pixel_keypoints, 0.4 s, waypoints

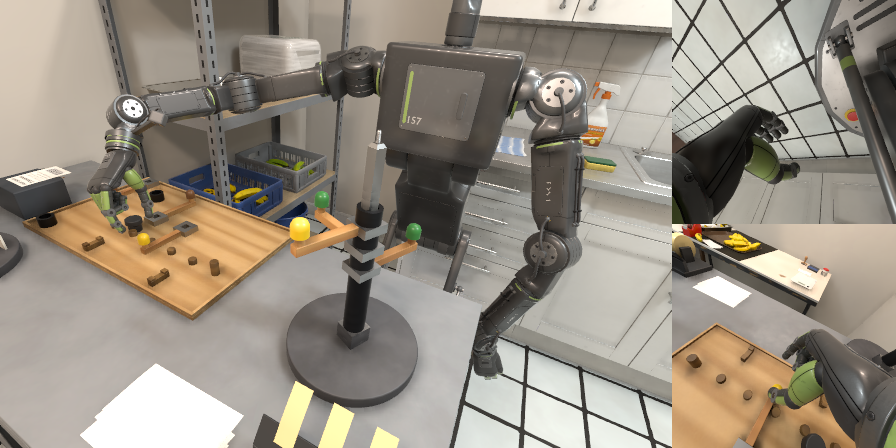R -409 -10 694, 26 89 37, -35 44 -82, 34, tips 15 13 124, 15 80 125, 7 44 74, -10 40 66, -21 39 60. L 454 409 1067, 41 7 91, -7 -99 11, 50, tips 15 -14 125, 21 -79 126, 4 -80 125, -12 -80 122, -28 -82 109. Base. Camera 1327, 7 -86 -51

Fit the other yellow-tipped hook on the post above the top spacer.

R264412524305485525280504519t500500500i500500500m500500499r500500500l499500500 L642711500642678500645709501t500501500i500500500m500501500r500500500l500500500 B500500500
